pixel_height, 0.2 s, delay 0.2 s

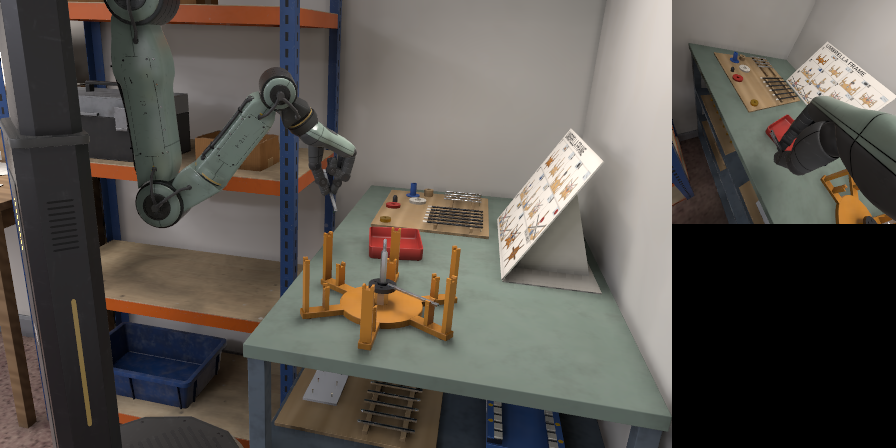R -4 324 1211, -1 99 13, 94 -3 33, 0, tips 19 46 148, 22 66 150, 8 54 76, -13 51 67. Base. Camera 470, 1 32 95, 100 -3 0

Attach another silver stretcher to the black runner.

R329186147500500500500t502513496i502488495m500499500r500499501 B466498568
